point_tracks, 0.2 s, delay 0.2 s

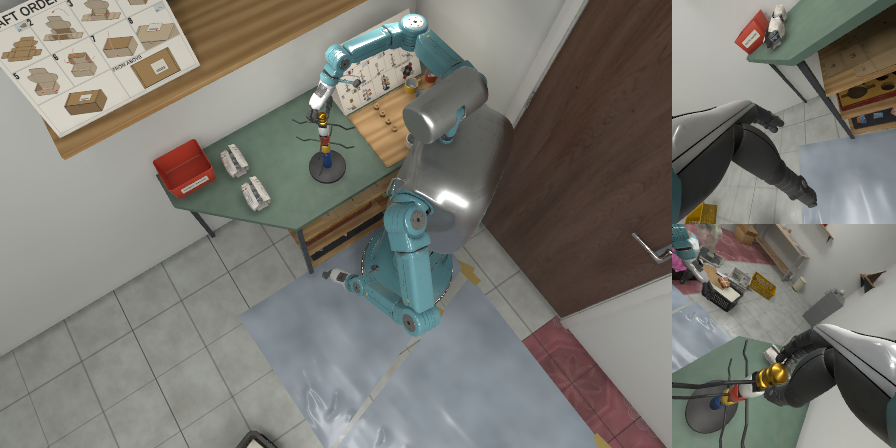R -50 -386 1673, 3 35 94, -72 65 -22, 38, tips 15 21 125, 24 74 126, 7 74 126. L 19 223 1827, 3 36 93, 89 42 -19, 96, tips 15 12 123, 21 -106 124, 4 -106 125. Base. Camera 2586, -3 -36 -93
0: (318.7, 93.5, 1.560)
1: (326.9, 109.2, 1.679)
2: (314.9, 119.1, 1.666)
3: (0.015, 0.021, 0.125)
4: (0.024, 0.074, 0.126)
5: (0.007, 0.074, 0.126)
10: (339.1, 272.4, 1.716)
11: (353.3, 287.2, 1.816)
12: (326.6, 274.0, 1.839)
13: (0.015, 0.012, 0.123)
14: (0.021, -0.106, 0.124)
15: (0.004, -0.106, 0.125)
base: (0.000, 0.000, 0.000)

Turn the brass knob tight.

0: (318.7, 93.6, 1.560)
1: (320.5, 107.2, 1.683)
2: (321.2, 121.3, 1.662)
10: (339.1, 272.5, 1.716)
11: (353.3, 287.2, 1.816)
12: (326.6, 274.0, 1.839)
